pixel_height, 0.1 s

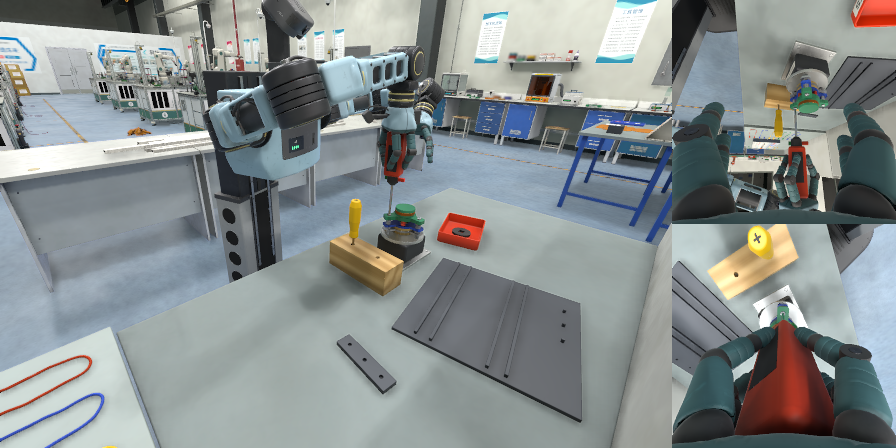R 151 200 755, 1 100 2, -28 -2 96, 16, tips 19 -15 129, 19 17 130, -19 19 131, -19 -17 130. L 232 220 950, -34 76 -55, 85 0 -52, 112, tips 19 66 131, 19 -66 131, -19 -66 131, -19 67 131. Base. Camera 476, 1 44 90, 100 -2 0

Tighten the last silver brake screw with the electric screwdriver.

R394161278500499500485t498526485i501458471m501457470r501541470 L408152255500500500500t500500499i500500500m500500500r500500501
